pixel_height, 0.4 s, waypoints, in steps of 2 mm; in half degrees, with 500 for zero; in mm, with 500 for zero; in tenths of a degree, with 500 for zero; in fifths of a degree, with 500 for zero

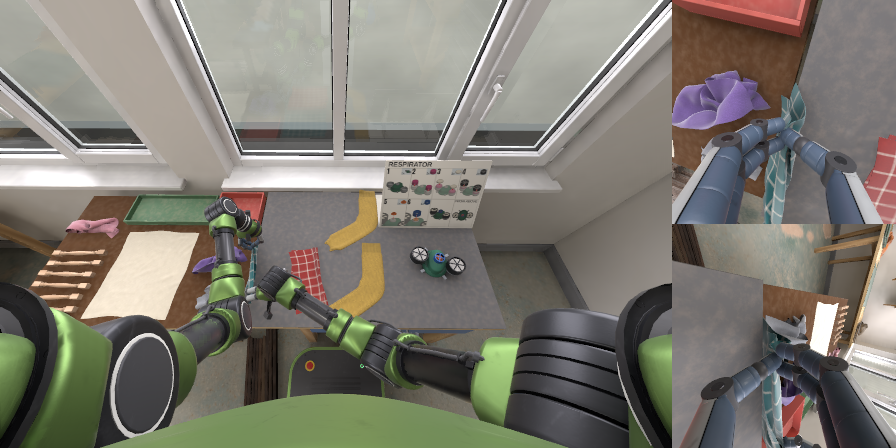R -303 847 236, -79 62 1, -61 -78 -16, 0, tips 0 -11 144, 12 0 145, -12 -2 145. L -334 847 442, -19 98 -3, 97 20 14, 0, tips 0 5 145, 12 -7 146, -12 -5 146. Base. Head 0 57. Camera 1682, 0 84 54, 100 0 0

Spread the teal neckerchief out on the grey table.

R259297408496495495501t500518491i500487493m500487492 L260245409499500512500t500479489i500517492m500516492 B500500500
